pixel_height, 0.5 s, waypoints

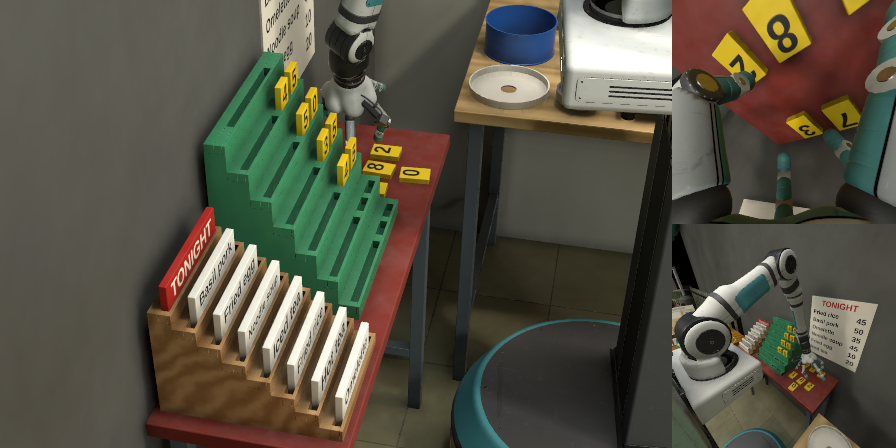R 11 1124 1906, -1 94 33, -96 -10 26, 101, tips 0 -59 147, 113 -36 129, 34 48 147, -34 47 146, -113 -37 129. Base. Camera 1191, -1 58 82, 100 1 0

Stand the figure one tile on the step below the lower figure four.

R349140042501500500501t500500500i500500500m500500500r500501500l500500500 B500500500
